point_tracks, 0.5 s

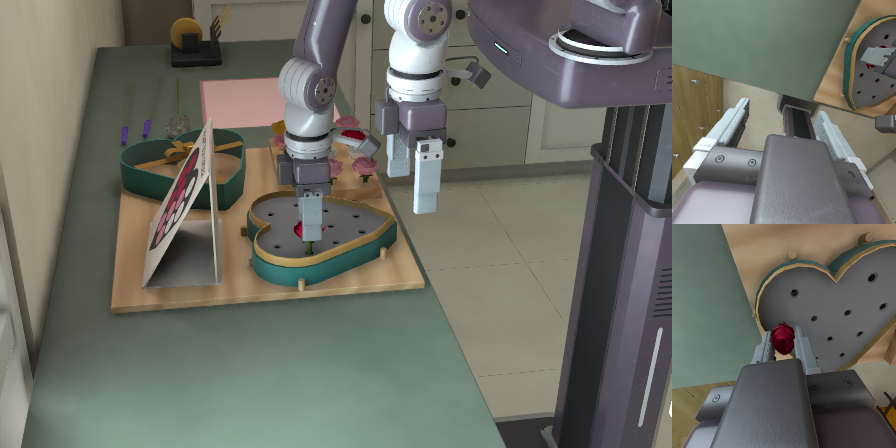R -38 3 1394, 0 87 49, -16 -48 86, 30. L 96 -50 1184, 0 87 49, -26 -47 84, 94. Base. Camera 769, 1 -88 -48
0: (308.1, 151.5, 1.335)
1: (311.7, 233.1, 1.372)
2: (307.3, 216.9, 1.415)
10: (414.4, 94.0, 1.125)
11: (396.7, 164.4, 1.232)
12: (426.1, 203.7, 1.136)
base: (0.000, 0.000, 0.000)

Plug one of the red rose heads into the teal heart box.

0: (307.9, 165.3, 1.345)
1: (310.9, 245.2, 1.384)
2: (307.0, 230.3, 1.423)
10: (414.2, 94.1, 1.125)
11: (396.5, 164.6, 1.232)
12: (426.0, 203.8, 1.136)
